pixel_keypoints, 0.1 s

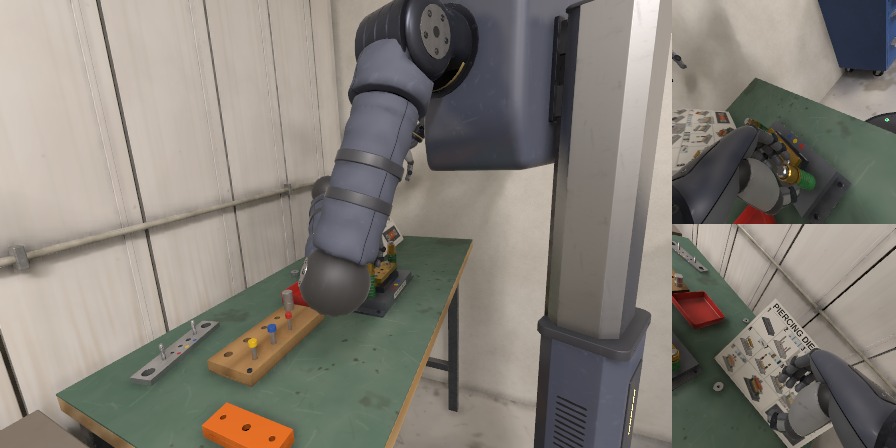R 218 -160 1098, 8 97 22, -97 3 22, 39, tips 15 20 124, 21 74 125, 4 74 126, -12 75 122, -28 76 109. L 84 102 797, 8 98 21, -73 20 -65, 34, tips 15 -22 124, 21 -71 125, 4 -71 125, -13 -72 121, -27 -73 110. Base. Camera 1206, -8 -97 -21

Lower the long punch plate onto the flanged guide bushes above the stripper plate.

R560376500t500500500i500500500m500500500r500500500l500500500 L529486499524561496540550502t500501500i500500500m500500500r500501500l500500500 B500500500
